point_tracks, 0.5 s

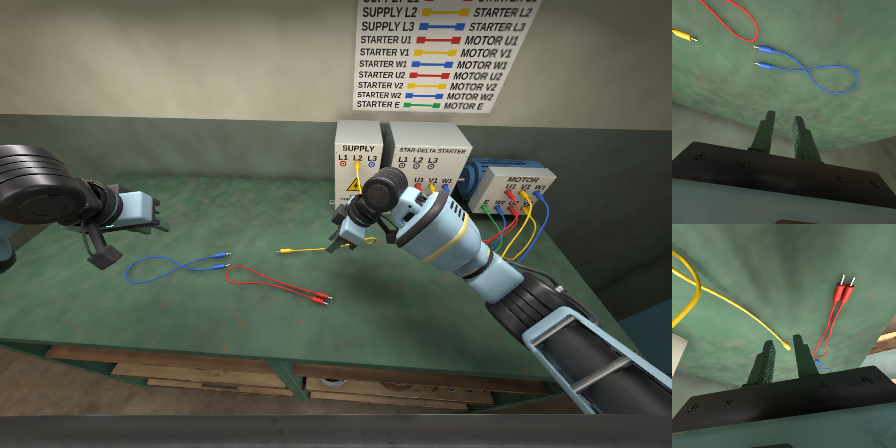R -9 47 564, -49 54 68, -20 69 -69, 26. L -378 7 466, -10 25 96, -98 15 -14, 25. Base. Head 0 46. Camera 1347, 0 -70 -72
0: (358.1, 214.7, 0.482)
1: (333.3, 235.0, 0.580)
2: (329.3, 248.8, 0.548)
10: (101.0, 208.1, 0.351)
11: (141.5, 228.0, 0.463)
12: (165.3, 224.6, 0.469)
base: (0.000, 0.000, 0.000)
head: (-0.001, 0.801)

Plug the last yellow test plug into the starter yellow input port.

0: (357.8, 214.7, 0.482)
1: (333.0, 235.0, 0.580)
2: (329.1, 248.9, 0.548)
10: (100.6, 208.0, 0.351)
11: (141.3, 227.9, 0.463)
12: (165.0, 224.5, 0.469)
base: (0.003, -0.001, 0.201)
head: (0.000, 0.801)
